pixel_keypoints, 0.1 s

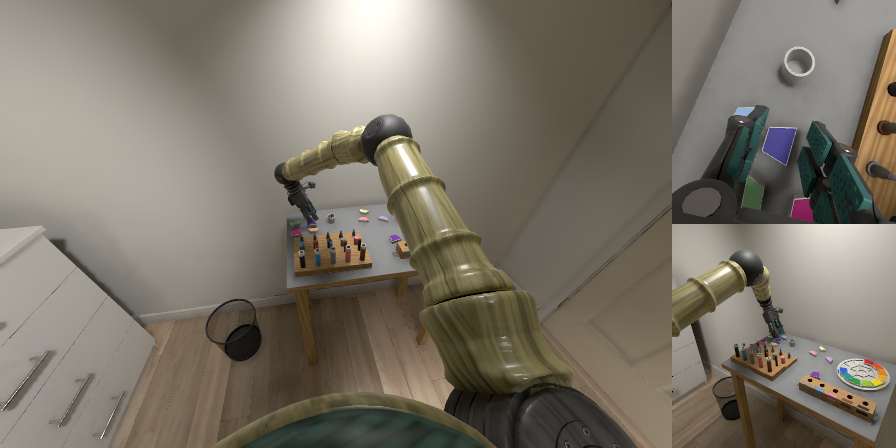R -114 -42 1031, 37 68 64, 24 60 -77, 44. Camera 667, 0 -78 -62

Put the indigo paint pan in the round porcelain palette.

R463461514474483512476496512
